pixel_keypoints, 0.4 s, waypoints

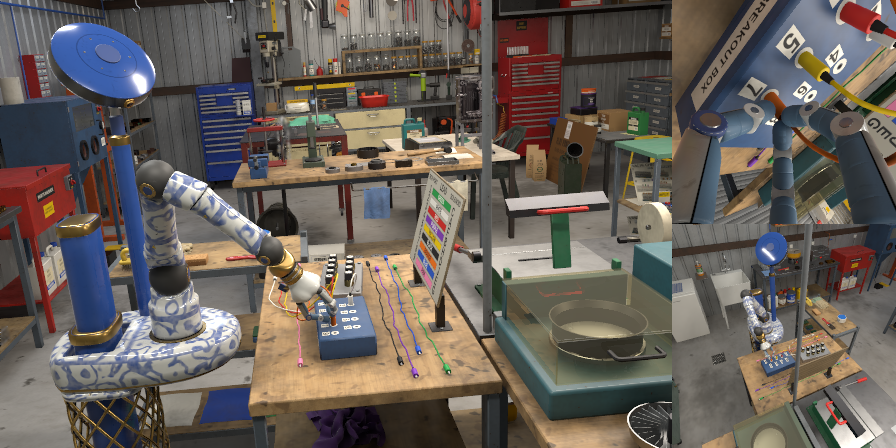R -14 239 1681, 61 68 40, 71 -70 8, 6, tips 0 -18 147, 8 2 142, -7 2 142. Base. Camera 1685, -7 -96 -27

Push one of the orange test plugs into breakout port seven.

R465594502491640502496633501t500501499i486497493m515495491
